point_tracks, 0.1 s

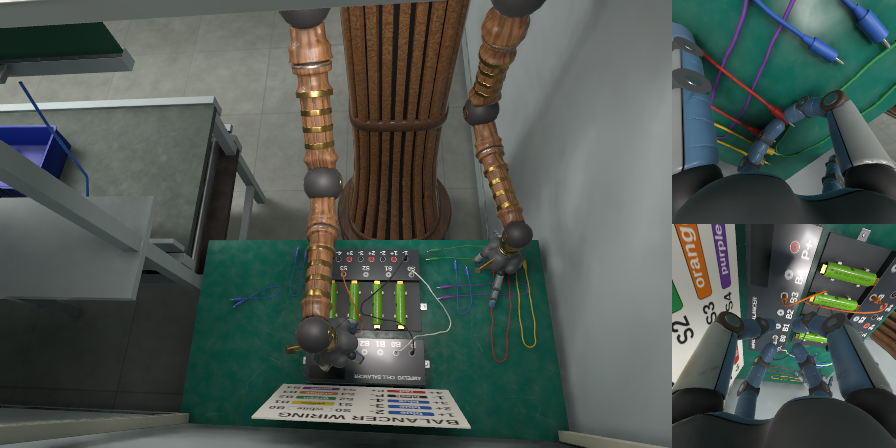R 22 347 1178, 25 35 90, 56 -81 16, 40, tips 0 -30 179, 30 0 179, 0 30 179, -29 0 179. L 560 156 1470, 9 44 89, -97 -15 17, 5, tips 0 13 163, 136 0 166, 1 -12 162, -136 0 166. Base. Camera 1466, -10 -39 -92
0: (331.9, 341.0, 1.070)
1: (336.9, 354.1, 1.173)
2: (348.5, 336.0, 1.183)
3: (0.000, -0.030, 0.179)
4: (0.030, 0.000, 0.179)
5: (0.000, 0.030, 0.179)
6: (-0.029, 0.000, 0.179)
10: (501.7, 254.4, 1.363)
11: (489.1, 266.4, 1.473)
12: (496.3, 267.6, 1.468)
13: (0.000, 0.013, 0.163)
14: (0.136, 0.000, 0.166)
15: (0.001, -0.012, 0.162)
16: (-0.136, 0.000, 0.166)
base: (0.000, 0.000, 0.000)

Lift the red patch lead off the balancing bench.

0: (332.1, 341.0, 1.069)
1: (337.1, 354.1, 1.173)
2: (348.6, 336.1, 1.183)
3: (0.000, -0.029, 0.179)
4: (0.029, 0.000, 0.179)
5: (0.000, 0.029, 0.179)
10: (502.7, 253.5, 1.358)
11: (490.4, 265.6, 1.467)
12: (496.2, 266.5, 1.464)
13: (0.000, 0.007, 0.159)
14: (0.138, 0.000, 0.164)
15: (0.000, -0.004, 0.156)
16: (-0.138, 0.000, 0.165)
